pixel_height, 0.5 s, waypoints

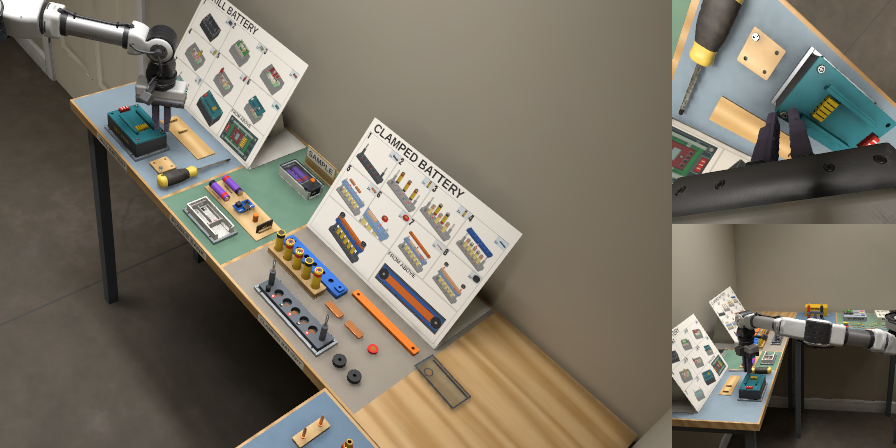R -251 1037 1347, 0 100 0, -100 0 -1, 13. Base. Camera 1111, 12 69 72, 99 -17 0

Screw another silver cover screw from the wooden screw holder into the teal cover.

R161128063500441500500 B500500500
